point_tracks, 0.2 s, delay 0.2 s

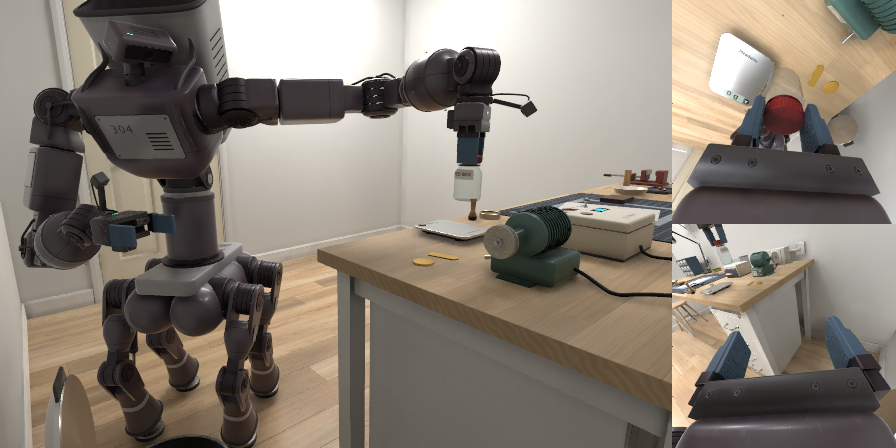R -364 12 800, 94 6 -34, -34 21 -92, 94. L 274 -137 831, 0 98 21, -49 18 -85, 44. Camera 1005, -1 -97 -22
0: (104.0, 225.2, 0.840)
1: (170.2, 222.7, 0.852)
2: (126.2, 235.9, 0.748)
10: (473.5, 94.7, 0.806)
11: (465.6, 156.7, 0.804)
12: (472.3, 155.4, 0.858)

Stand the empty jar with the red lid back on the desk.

0: (104.1, 225.3, 0.840)
1: (170.3, 222.9, 0.851)
2: (126.2, 236.0, 0.748)
10: (516.0, 126.5, 0.808)
11: (513.1, 188.3, 0.807)
12: (509.7, 185.3, 0.858)
